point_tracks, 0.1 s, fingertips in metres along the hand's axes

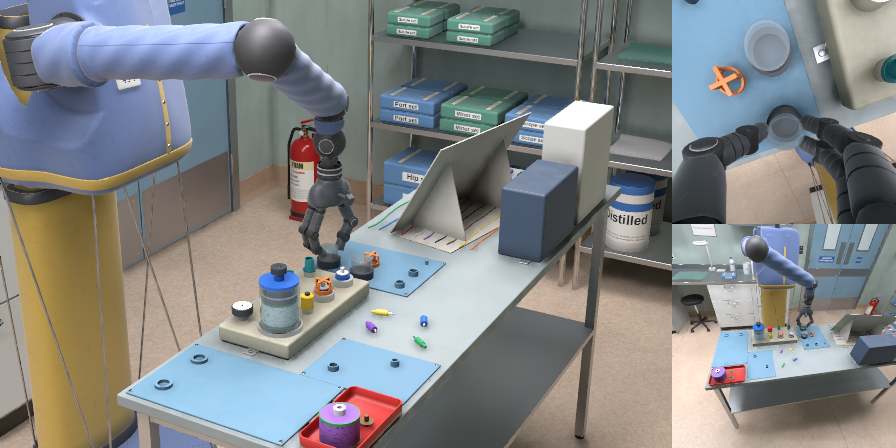R -16 52 2593, 0 92 38, -82 22 -53, 39, tips 0 -31 176, 15 30 178, -15 31 178. Base. Camera 1052, 0 -92 -38
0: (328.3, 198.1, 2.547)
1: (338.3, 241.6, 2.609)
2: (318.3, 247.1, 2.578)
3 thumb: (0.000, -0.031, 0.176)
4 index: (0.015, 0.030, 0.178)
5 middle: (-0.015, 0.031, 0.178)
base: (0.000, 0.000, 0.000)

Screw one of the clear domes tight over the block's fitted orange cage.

0: (328.6, 194.3, 2.540)
1: (335.9, 238.6, 2.598)
2: (321.2, 242.8, 2.574)
3 thumb: (0.000, -0.009, 0.169)
4 index: (0.015, 0.015, 0.173)
5 middle: (-0.015, 0.014, 0.173)
